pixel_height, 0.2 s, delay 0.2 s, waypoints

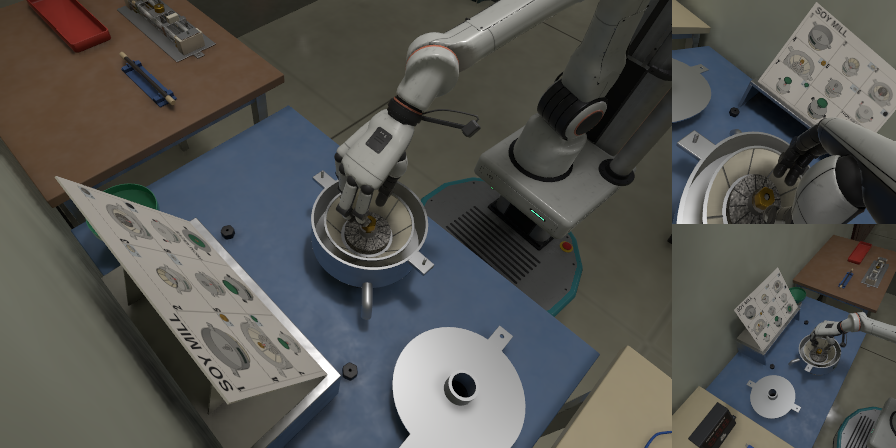R 97 721 533, 0 100 -1, -72 -1 -70, 38, tips 21 37 177, 34 96 178, 9 96 177, -14 57 94, -30 56 85. Base. Camera 888, 3 83 56, 100 -4 0

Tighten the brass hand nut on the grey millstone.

R369213142t500500500i500500500m500500500r500500500l500500500 B500500500
